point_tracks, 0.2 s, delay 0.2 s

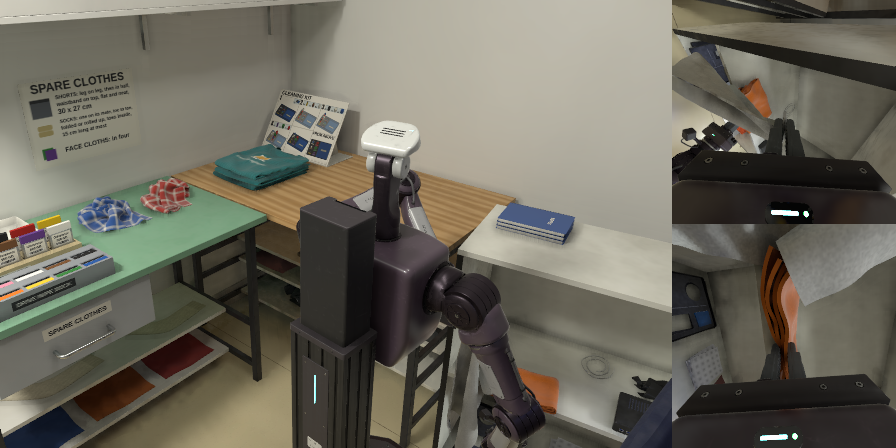R 571 542 1727, 41 -27 87, 7 -94 -33, 9. L 396 273 1657, 64 39 66, 44 -89 11, 4. Base. Camera 1661, 2 -90 -43
0: (514.5, 420.8, 1.622)
1: (518.9, 402.4, 1.732)
2: (520.6, 394.4, 1.722)
10: (448.2, 303.3, 1.577)
11: (470.4, 311.5, 1.658)
12: (467.0, 319.0, 1.655)
base: (0.000, 0.000, 0.000)

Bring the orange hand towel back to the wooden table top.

0: (514.9, 419.6, 1.619)
1: (519.4, 400.6, 1.728)
2: (520.9, 393.7, 1.720)
10: (448.2, 301.8, 1.575)
11: (470.3, 310.3, 1.656)
12: (467.3, 317.2, 1.653)
